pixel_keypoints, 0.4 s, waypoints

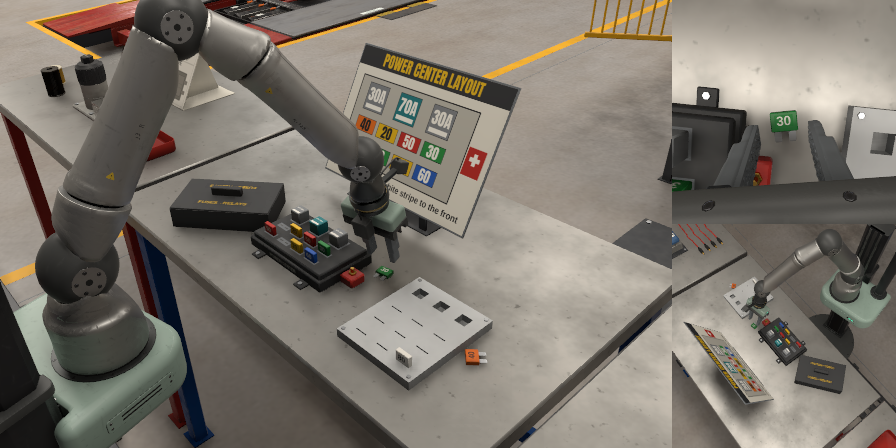R 88 50 1220, 21 70 68, 78 30 -55, 41. Base. Camera 767, -5 -84 -54

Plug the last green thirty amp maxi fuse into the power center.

R536501525534556524560573525
